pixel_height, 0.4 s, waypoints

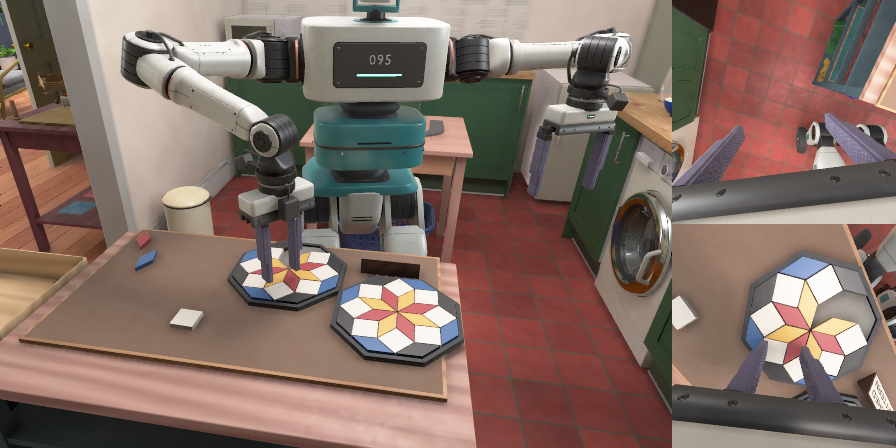R -97 489 724, 0 100 0, 76 0 65, 51. L 476 378 881, 0 100 0, -96 0 -29, 128. Base. Camera 545, 1 48 88, 100 -1 0

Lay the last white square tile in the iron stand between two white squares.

R213291055500449500500 L561185166 B500500500
